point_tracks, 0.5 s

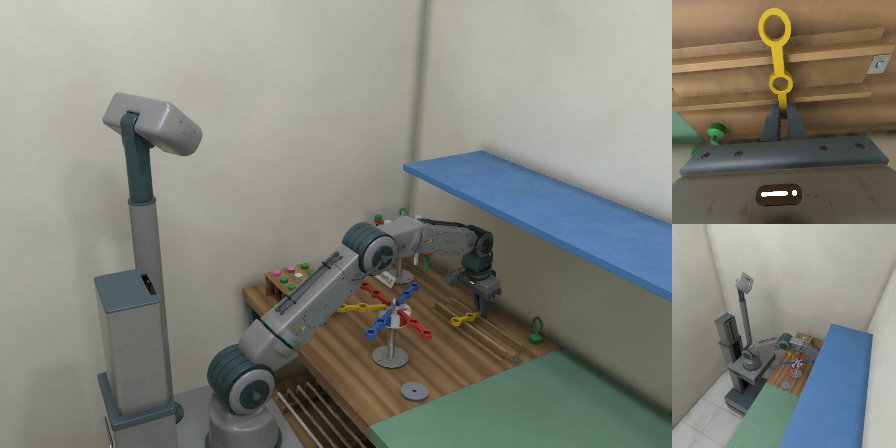R 392 231 1721, 19 84 51, -52 -35 78, 9. Base. Camera 934, 3 -91 -40
0: (477.8, 273.3, 1.660)
1: (484.9, 311.6, 1.709)
2: (477.3, 306.7, 1.732)
base: (0.000, 0.000, 0.000)

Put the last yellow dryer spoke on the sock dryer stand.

0: (474.5, 261.4, 1.631)
1: (480.6, 300.0, 1.684)
2: (475.4, 296.6, 1.700)
